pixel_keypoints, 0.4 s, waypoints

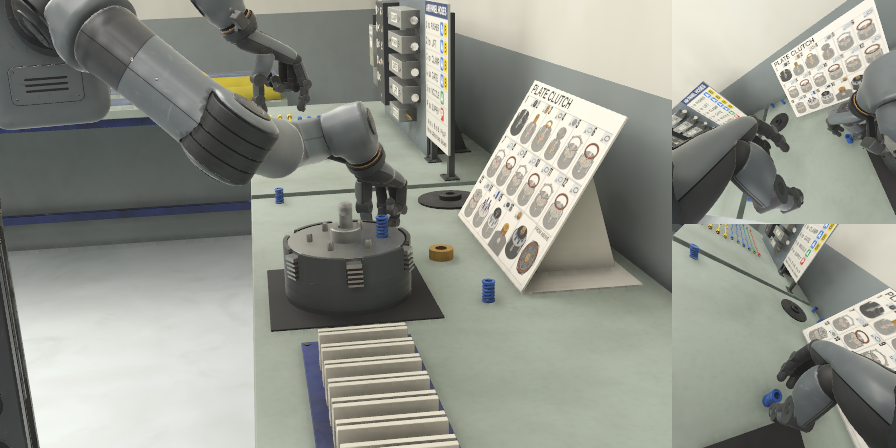R 72 6 1464, 3 96 29, 55 -26 79, 31, tips 17 23 123, 26 71 124, 6 71 125, -13 41 66. L -95 -208 1469, 4 96 29, -85 19 -49, 35, tips 17 -11 124, 27 -81 125, 6 -44 75, -13 -40 67. Base. Camera 493, -4 -96 -29

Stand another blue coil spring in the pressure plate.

R540426505534532504550518507t500499500i500500500m500501500r500500500 L440216500t500500500i500500500m500500500r500499499 B500500500
